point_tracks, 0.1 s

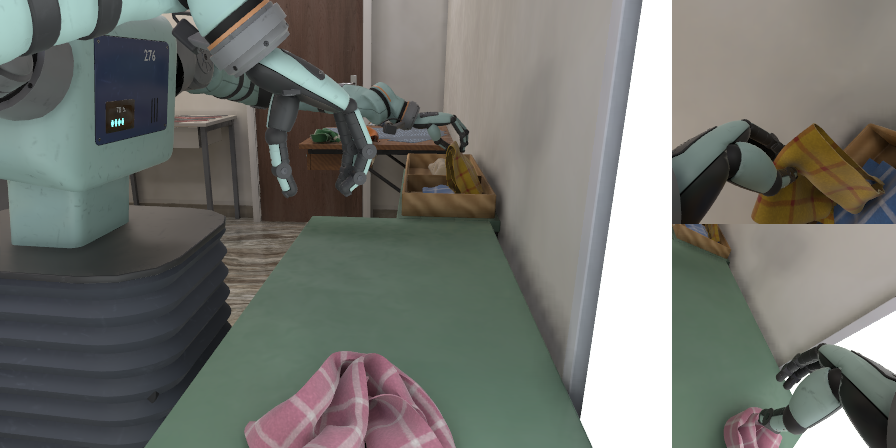R -17 -37 448, 1 96 29, 96 -9 26, 36, tips 13 15 105, 18 64 106, 4 63 105. L 266 -163 1121, 53 82 22, -84 47 29, 1, tips 12 -37 102, 18 -50 104, 3 -51 105. Base. Camera 297, -1 -96 -29
0: (312.4, 36.0, 0.413)
1: (284.8, 183.1, 0.441)
2: (346.3, 178.6, 0.455)
3: (0.013, 0.015, 0.105)
4: (0.018, 0.064, 0.106)
5: (0.004, 0.063, 0.105)
10: (429.1, 101.9, 1.095)
11: (451.5, 151.6, 1.124)
12: (460.0, 146.9, 1.118)
13: (0.012, -0.037, 0.102)
14: (0.018, -0.050, 0.104)
15: (0.003, -0.051, 0.105)
base: (0.000, 0.000, 0.000)

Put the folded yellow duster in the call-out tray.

0: (312.4, 36.0, 0.413)
1: (284.7, 183.2, 0.441)
2: (346.5, 178.7, 0.455)
10: (424.4, 104.7, 1.099)
11: (447.0, 154.2, 1.128)
12: (455.1, 149.6, 1.122)
13: (0.014, -0.047, 0.098)
14: (0.018, -0.042, 0.101)
15: (0.003, -0.047, 0.103)
